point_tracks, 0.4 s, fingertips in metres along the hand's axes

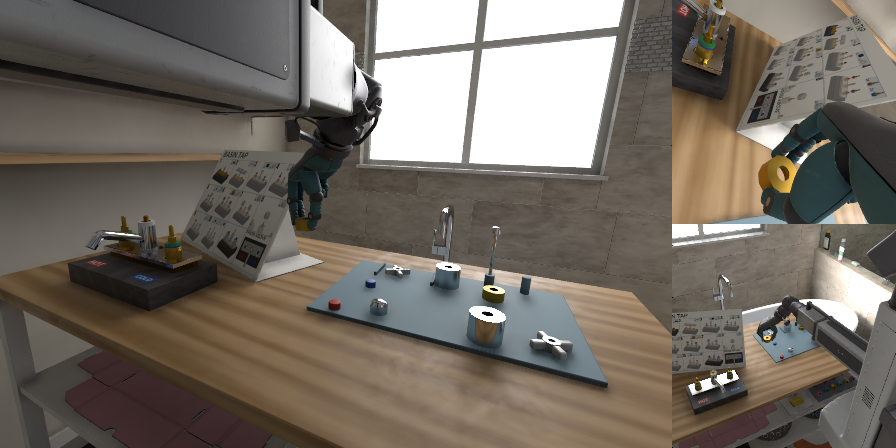R -57 -8 587, -3 98 22, -54 -20 82, 30, tips 15 23 122, 24 67 123, 7 70 123, -8 29 65, -17 31 57. Base. Camera 273, 3 -97 -22
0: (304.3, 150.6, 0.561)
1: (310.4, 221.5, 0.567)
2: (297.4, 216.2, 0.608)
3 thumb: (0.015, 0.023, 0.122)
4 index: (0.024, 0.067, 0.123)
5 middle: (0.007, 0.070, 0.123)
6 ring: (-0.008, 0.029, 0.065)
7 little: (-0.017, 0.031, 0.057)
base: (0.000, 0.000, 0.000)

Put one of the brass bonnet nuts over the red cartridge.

0: (252.1, 145.5, 0.583)
1: (258.0, 213.0, 0.596)
2: (249.8, 210.0, 0.622)
3 thumb: (0.017, 0.040, 0.117)
4 index: (0.023, 0.059, 0.121)
5 middle: (0.006, 0.063, 0.120)
6 ring: (-0.008, 0.029, 0.064)
